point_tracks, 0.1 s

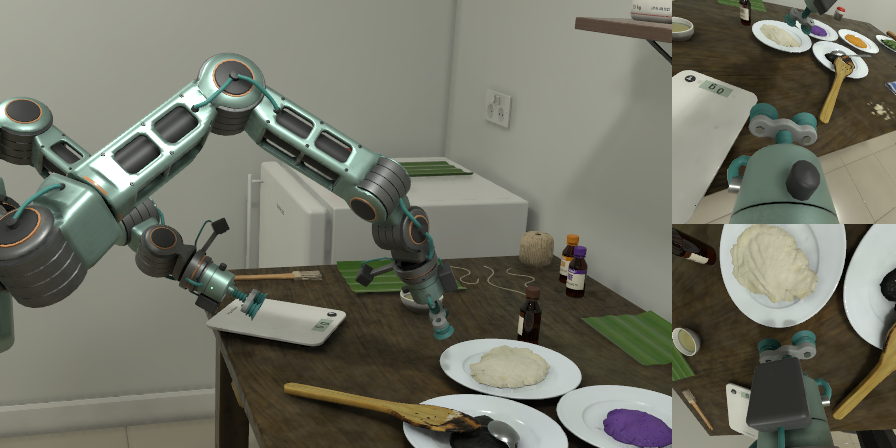R 169 160 1455, 38 81 45, 5 47 -88, 40. L -125 136 1500, 87 48 0, -15 27 -95, 40. Camera 641, 4 -96 -27
0: (415.3, 263.8, 1.401)
1: (437.8, 312.6, 1.482)
2: (443.6, 333.8, 1.429)
10: (195.3, 270.6, 1.499)
11: (254.9, 312.5, 1.471)
12: (263.1, 299.5, 1.528)

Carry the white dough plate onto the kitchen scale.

0: (432.4, 265.6, 1.414)
1: (443.7, 319.4, 1.492)
2: (449.1, 339.5, 1.438)
10: (195.6, 270.7, 1.499)
11: (255.2, 312.7, 1.471)
12: (263.4, 299.7, 1.528)
